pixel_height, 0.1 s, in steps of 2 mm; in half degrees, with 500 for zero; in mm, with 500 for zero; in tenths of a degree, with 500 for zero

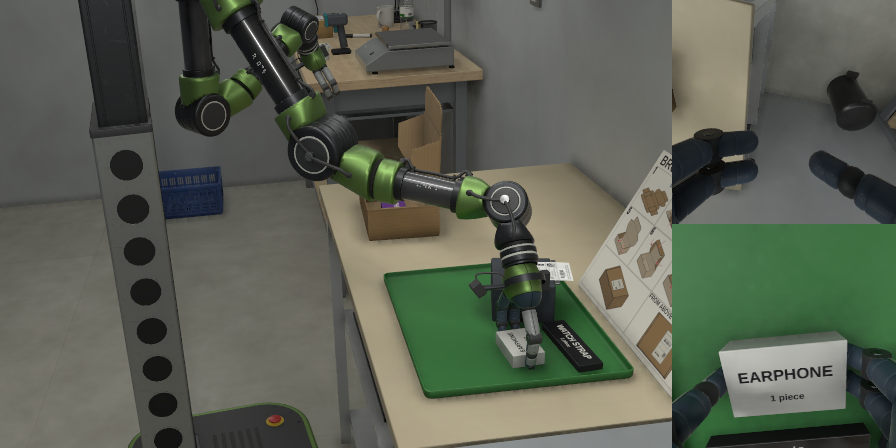R 269 748 1258, 0 100 0, -16 0 99, 80, tips 0 -47 145, 12 50 146, -12 50 146. L -42 544 2251, 38 92 9, -23 0 97, 35, tips 0 26 129, 12 -26 130, -12 -25 131. Base. Camera 1589, -2 38 93, 100 5 0

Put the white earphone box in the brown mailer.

R519340424500500500485t500517499i500485500m500485500 L330095522500500500501t500500500i500500500m500500500 B500500500
